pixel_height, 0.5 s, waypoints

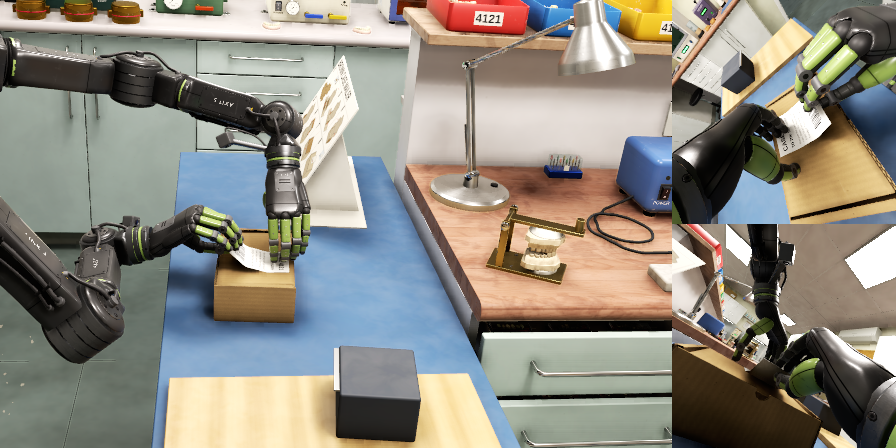R -129 674 1311, 91 41 5, 41 -91 2, 6, tips 15 37 124, 20 58 125, 4 59 125, -12 56 121, -27 56 109. L -56 691 1348, 1 100 6, -16 -6 99, 51, tips 15 -14 125, 21 -79 125, 4 -80 125, -12 -81 122, -27 -83 109. Base. Camera 778, 3 43 90, 100 -8 0

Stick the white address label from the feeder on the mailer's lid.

R228242105500500500515t500489501i501504500m500503500r499507501l499508500 L274248078502500501504t500500500i500496500m499497502r500500500l500500500 B500500500
